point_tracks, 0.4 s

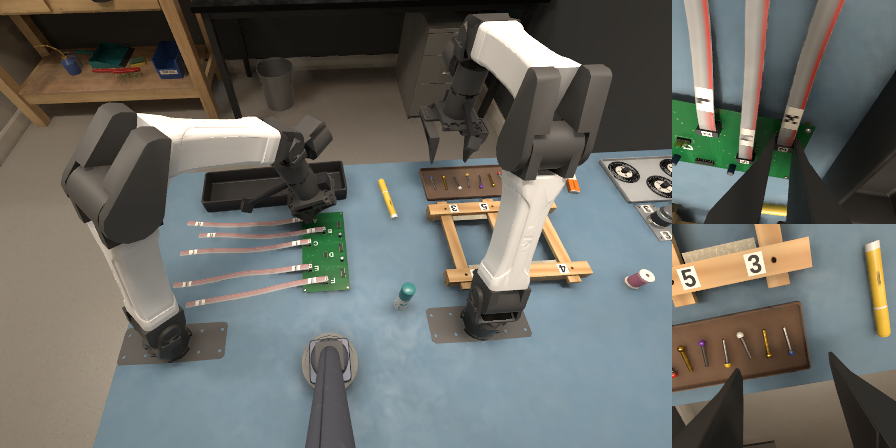R 258 -150 706, -2 58 82, -100 5 -6, 75. L -69 -17 730, 34 50 80, -7 -83 55, 17. Camera 632, 0 -54 -84
0: (467.3, 111.2, 0.608)
1: (468.4, 156.3, 0.709)
2: (427.7, 158.0, 0.703)
10: (281.3, 185.6, 0.634)
11: (305.5, 209.7, 0.740)
12: (305.8, 222.4, 0.720)

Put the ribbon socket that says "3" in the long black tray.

10: (279.4, 170.6, 0.601)
11: (306.3, 197.9, 0.705)
12: (306.6, 207.6, 0.691)
